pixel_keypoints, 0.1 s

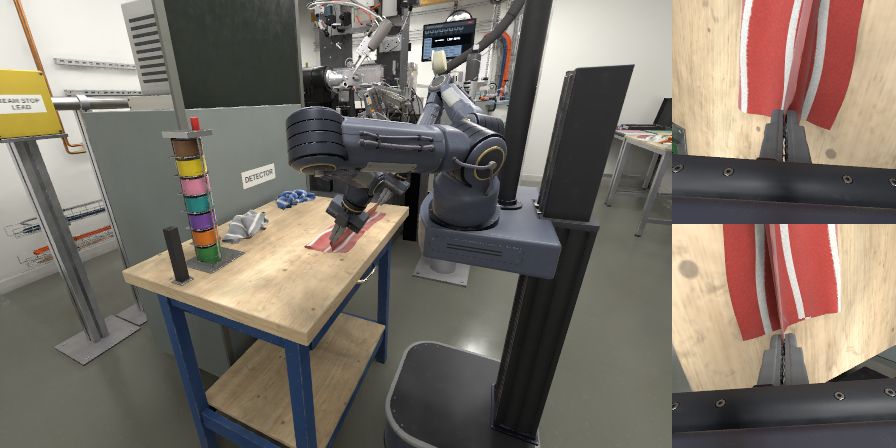R 180 -89 1237, -45 76 47, -77 -60 21, 2. L -5 39 927, -39 70 59, 81 57 -14, 2. Base. Camera 1247, -3 -93 -37

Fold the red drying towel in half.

R554418503541459502538457500 L506460500494509499491506499
